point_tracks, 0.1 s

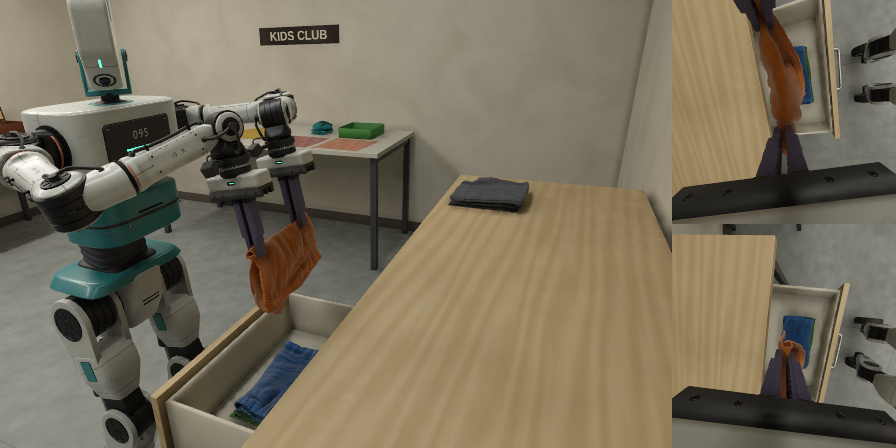R -164 55 982, 21 94 27, -87 5 49, 8. L -89 -6 1133, 20 94 28, -87 5 48, 9. Base. Camera 1436, -3 -93 -36
0: (241.5, 194.6, 0.949)
1: (261.8, 249.3, 0.975)
2: (251.2, 249.6, 0.989)
10: (286.5, 172.3, 1.100)
11: (293.1, 220.8, 1.140)
12: (303.0, 220.2, 1.126)
base: (0.000, 0.000, 0.000)

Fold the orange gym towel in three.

0: (237.2, 189.7, 0.939)
1: (256.9, 245.3, 0.966)
2: (247.1, 245.5, 0.979)
10: (283.1, 167.9, 1.090)
11: (289.9, 216.9, 1.130)
12: (299.0, 216.5, 1.117)
